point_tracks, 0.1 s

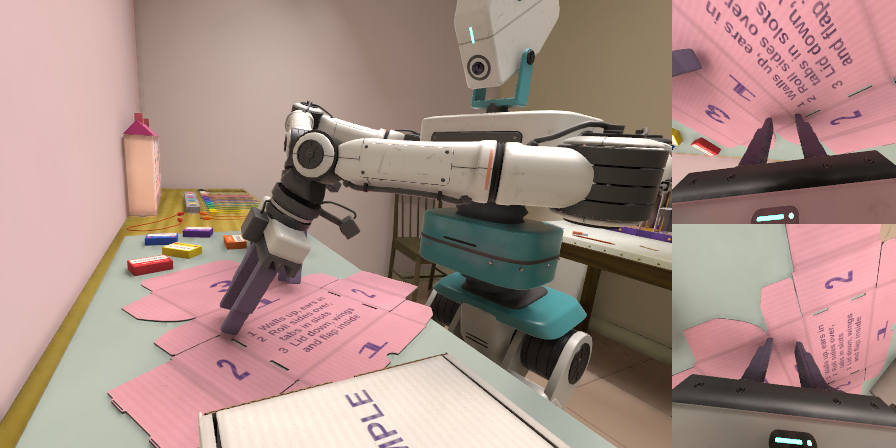R -89 100 658, -9 99 -10, 47 -5 -88, 41. L -152 129 499, -52 82 24, 31 44 -85, 41. Base. Camera 1072, 6 -98 -21
0: (294.5, 213.1, 0.670)
1: (283.0, 273.8, 0.685)
2: (294.2, 276.6, 0.631)
10: (269.5, 244.9, 0.471)
11: (231.5, 326.2, 0.473)
12: (229.4, 298.5, 0.525)
base: (0.000, 0.000, 0.000)

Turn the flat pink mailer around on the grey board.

0: (286.9, 214.8, 0.687)
1: (275.7, 274.1, 0.702)
2: (288.1, 276.7, 0.649)
10: (284.1, 247.2, 0.481)
11: (251.8, 328.6, 0.485)
12: (244.8, 301.1, 0.535)
